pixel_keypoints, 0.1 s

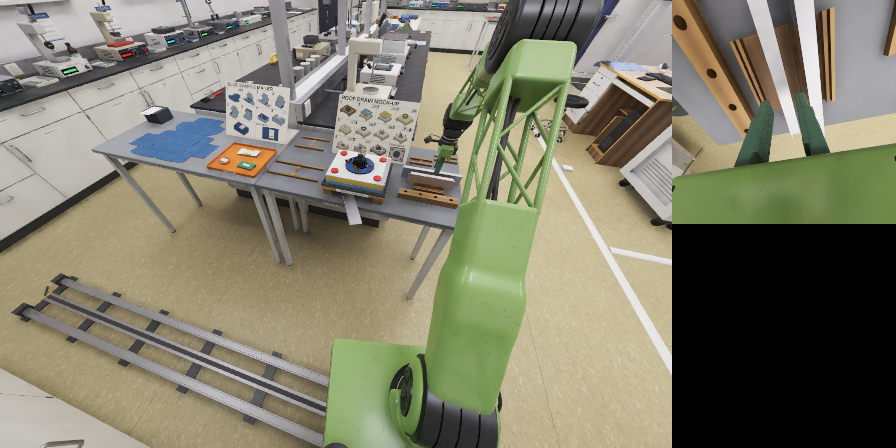R 460 -245 1026, 0 66 75, 30 -71 63, 29. Base. Head 5 49. Camera 704, 0 -66 -75

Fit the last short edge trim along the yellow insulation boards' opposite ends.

R604391522 B500500500
